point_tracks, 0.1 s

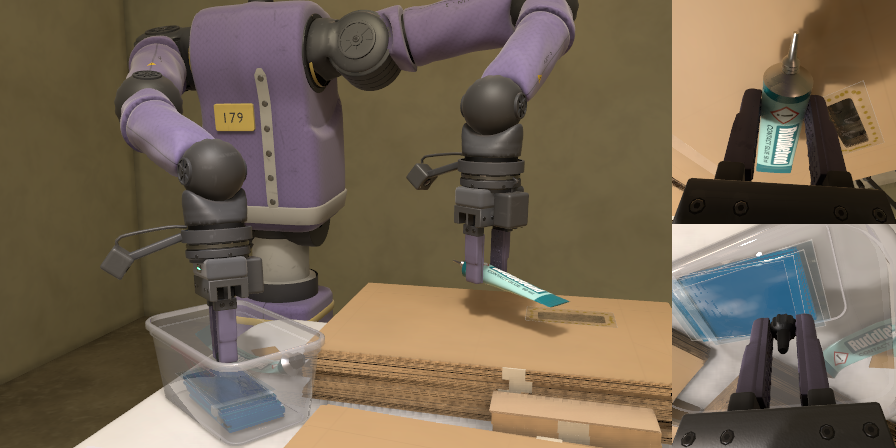R -112 125 658, 6 100 4, -41 -2 91, 15. L 167 50 725, 0 98 19, 82 -11 57, 28. Camera 284, -2 -99 -17
0: (215.7, 228.1, 0.653)
1: (228.0, 350.4, 0.643)
2: (219.4, 343.8, 0.674)
10: (490.0, 159.8, 0.703)
11: (500.2, 265.1, 0.739)
12: (470.7, 271.6, 0.711)

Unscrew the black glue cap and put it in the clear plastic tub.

0: (216.2, 233.8, 0.653)
1: (230.5, 357.8, 0.636)
2: (218.0, 347.8, 0.682)
10: (490.0, 159.7, 0.703)
11: (499.4, 265.2, 0.738)
12: (471.4, 271.3, 0.712)
